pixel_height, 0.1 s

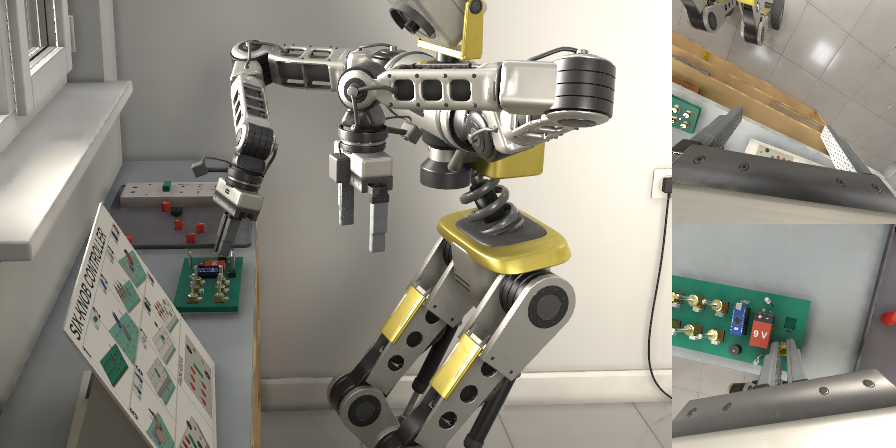R -206 666 1769, -30 94 -15, -45 0 89, 9. L 41 487 1374, 0 100 0, 34 0 -94, 110. Base. Camera 710, 0 33 94, 100 -1 0

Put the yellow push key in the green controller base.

R222249039500500500492 L360228223
